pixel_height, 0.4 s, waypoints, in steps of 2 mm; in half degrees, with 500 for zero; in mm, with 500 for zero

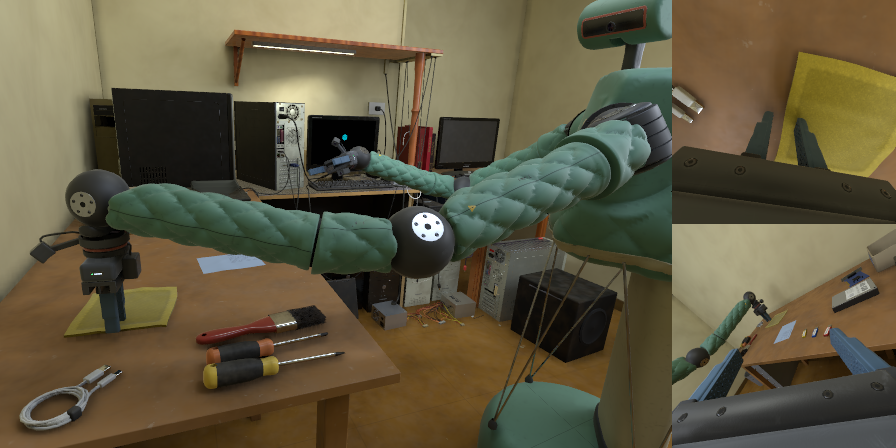R -36 199 1375, -62 7 -78, -70 40 59, 110. L -358 355 605, 0 100 0, -24 0 97, 28. Camera 1161, 1 28 96, 100 -3 0

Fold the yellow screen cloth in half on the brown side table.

R323166481500500500500 L116325396500500501500
